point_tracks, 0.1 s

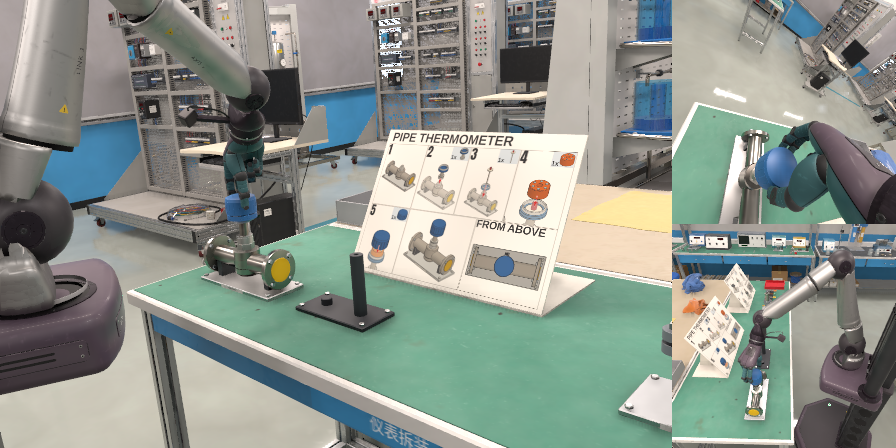R -184 -48 1185, 8 97 24, -33 -20 92, 52, tips 14 11 124, 23 79 125, 5 78 125, -10 43 56, -22 42 51. Base. Camera 1214, -8 -96 -26
0: (232.0, 135.7, 1.156)
1: (243.1, 201.4, 1.151)
2: (236.1, 195.1, 1.218)
3: (0.014, 0.011, 0.124)
4: (0.023, 0.079, 0.125)
5: (0.005, 0.078, 0.125)
6: (-0.010, 0.043, 0.056)
7: (-0.022, 0.042, 0.051)
base: (0.000, 0.000, 0.000)

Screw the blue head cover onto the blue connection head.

0: (230.8, 135.7, 1.153)
1: (234.0, 201.6, 1.156)
2: (242.5, 194.9, 1.211)
3: (0.018, 0.030, 0.121)
4: (0.023, 0.071, 0.124)
5: (0.006, 0.071, 0.123)
7: (-0.021, 0.042, 0.051)
base: (0.000, 0.000, 0.001)
